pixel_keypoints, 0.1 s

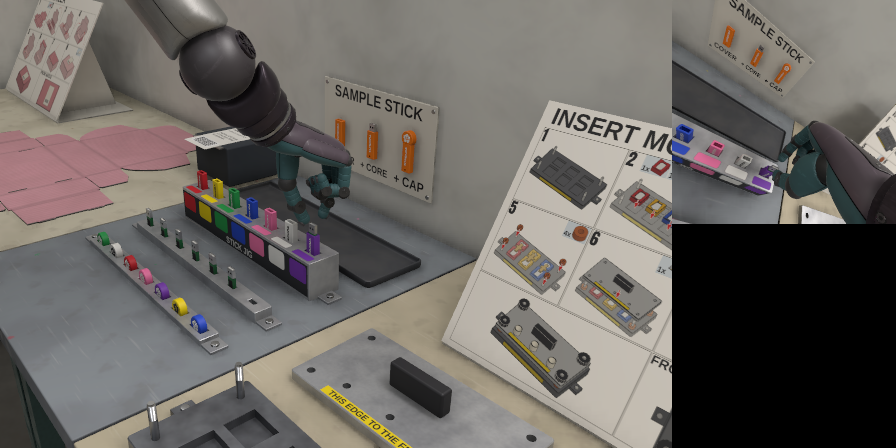R -28 -16 829, 3 89 45, 84 -27 48, 5, tips 15 32 124, 16 61 126, 7 43 74, -10 40 66, -21 39 59. Base. Camera 447, 1 -91 -42

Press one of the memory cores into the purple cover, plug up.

R472344500469483501483477499t500500500i500500500m500500500r500500499l500500500 B500500500
